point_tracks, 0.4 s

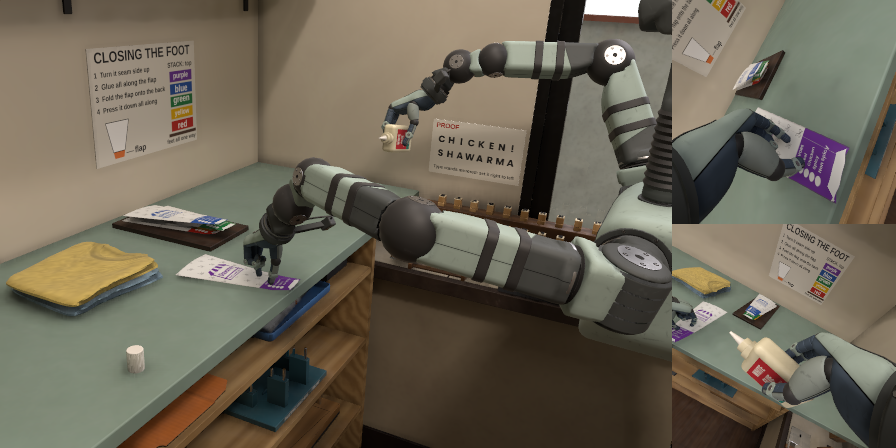R 130 -183 1353, -24 97 -2, -86 -20 46, 23, tips 12 18 105, 18 54 106, 3 53 106, -11 53 103. L -136 97 1202, -6 93 36, 65 31 -69, 15, tips 13 -20 104, 13 -59 105, 5 -37 63, -8 -34 55. Base. Camera 1331, 4 -94 -35
0: (408.5, 84.4, 1.356)
1: (404.3, 139.5, 1.343)
2: (386.1, 136.6, 1.363)
3: (0.012, 0.018, 0.105)
4: (0.018, 0.054, 0.106)
5: (0.003, 0.053, 0.106)
6: (-0.011, 0.053, 0.103)
10: (264.9, 215.3, 1.158)
11: (269.2, 277.2, 1.190)
12: (258.7, 270.5, 1.214)
13: (0.013, -0.020, 0.104)
14: (0.013, -0.059, 0.105)
15: (0.005, -0.037, 0.063)
16: (-0.008, -0.034, 0.055)
base: (0.000, 0.000, 0.000)

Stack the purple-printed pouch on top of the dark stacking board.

0: (408.8, 84.0, 1.355)
1: (401.4, 138.6, 1.346)
2: (389.6, 136.8, 1.359)
3: (0.013, 0.033, 0.102)
4: (0.017, 0.045, 0.103)
5: (0.004, 0.048, 0.104)
6: (-0.011, 0.051, 0.102)
10: (275.6, 220.5, 1.147)
11: (278.8, 283.0, 1.178)
12: (269.0, 275.8, 1.204)
13: (0.012, -0.019, 0.104)
15: (0.004, -0.037, 0.062)
